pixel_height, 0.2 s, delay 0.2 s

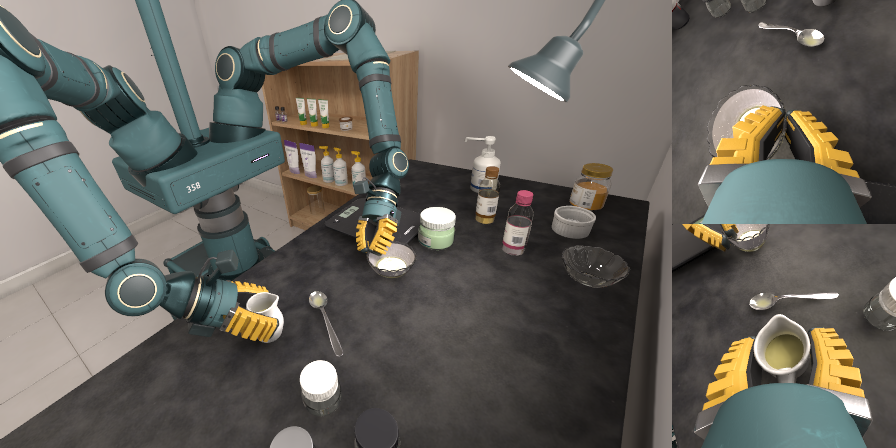R -160 409 399, 74 62 27, 35 -1 -94, 50. L 34 420 569, -29 63 -73, -72 36 59, 1. Camera 459, -5 52 85, 100 10 0

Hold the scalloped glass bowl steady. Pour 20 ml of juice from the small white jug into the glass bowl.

R265312049500500500488 L371249038500500500499
